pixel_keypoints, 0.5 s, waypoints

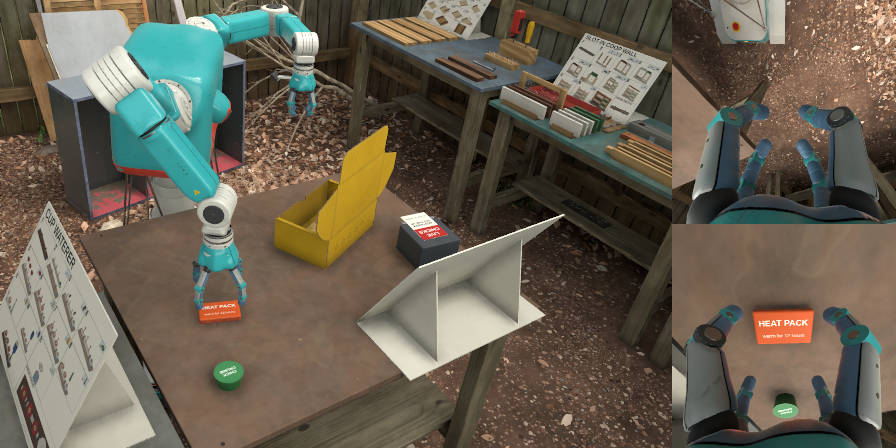R -250 140 1324, -9 83 56, 84 36 -40, 110, tips 0 -63 124, 61 0 124, 0 60 124, -61 0 124. L -112 -362 1967, -9 83 55, -75 -42 51, 47, tips 0 30 124, 30 0 123, 0 -30 123, -31 0 123. Base. Camera 1706, 9 -83 -55

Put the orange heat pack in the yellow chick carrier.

R383563530361609528409646529t500500499i502500499m500503499r498500499 L466275500456323501473336499i500500500m500499500r500500500 B500500500
